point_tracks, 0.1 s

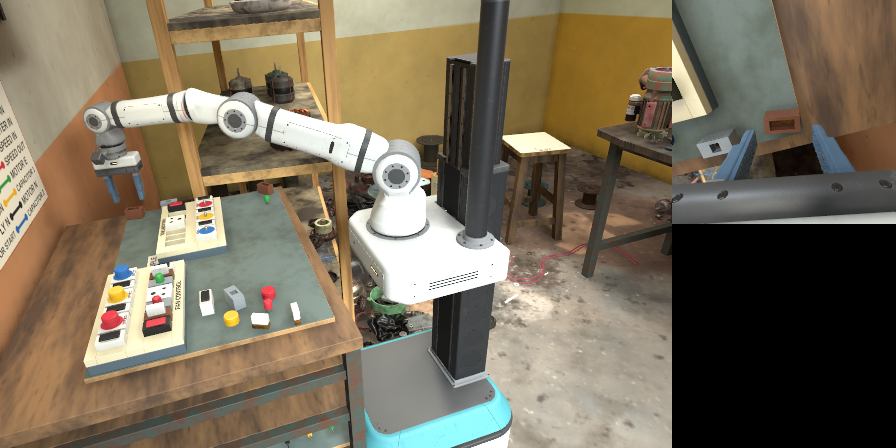R -581 -78 1265, 8 88 48, -99 12 -6, 60. Base. Camera 566, -7 -88 -47
0: (114.2, 154.7, 1.208)
1: (142.0, 193.5, 1.267)
2: (113.2, 197.0, 1.262)
base: (0.000, 0.000, 0.000)

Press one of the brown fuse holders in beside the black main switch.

0: (116.4, 159.8, 1.214)
1: (144.0, 198.2, 1.273)
2: (115.3, 201.6, 1.268)
